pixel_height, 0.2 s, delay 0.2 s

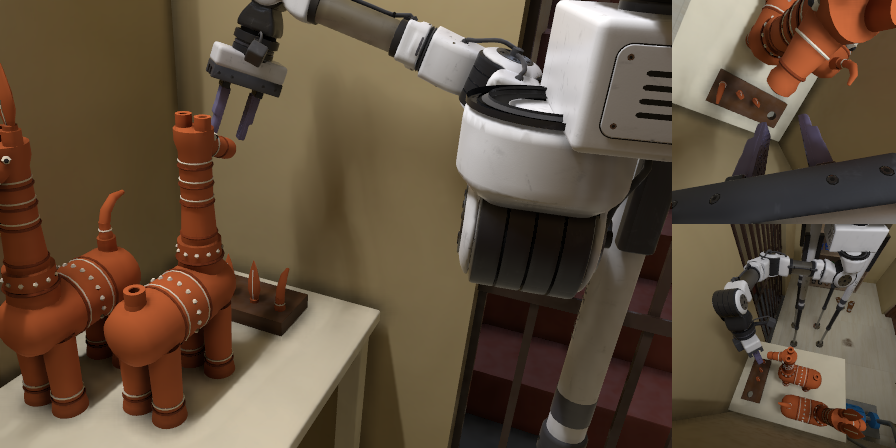R -159 254 897, -31 95 -9, -88 -32 -36, 34. Base. Camera 630, 2 42 91, 100 -5 0

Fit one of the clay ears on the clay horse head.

R244164306523475510500 B500500500
